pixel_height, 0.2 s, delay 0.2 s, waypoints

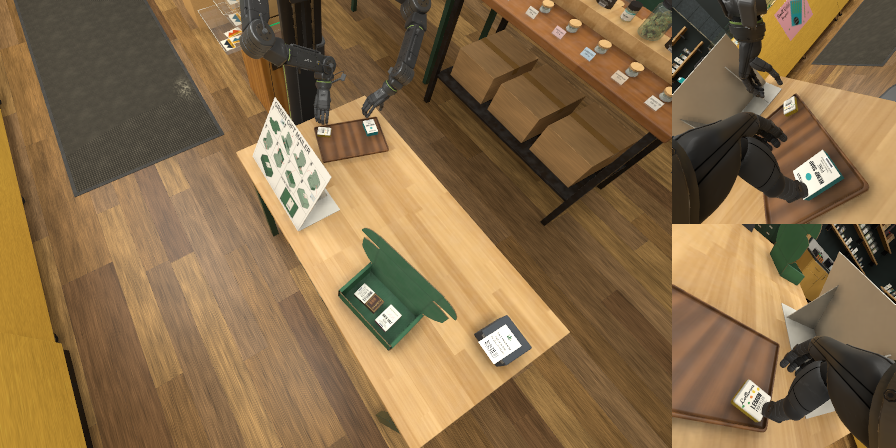R -26 1106 1057, 0 100 0, -7 0 -100, 51, tips 13 8 105, 18 71 105, 3 74 105, -10 72 102, -23 74 92. L 174 1103 1091, 0 100 0, 95 0 30, 59, tips 12 -4 105, 18 -75 106, 3 -75 105, -11 -75 102, -23 -77 91. Base. Camera 1219, 1 90 44, 100 -1 0

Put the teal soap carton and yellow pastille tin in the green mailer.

R325115112500502500501t500498500i500501500m500499500r500500500l500500500 L372110115500505500501t500501500i499500500m500500500r500500500l500500500 B500500500
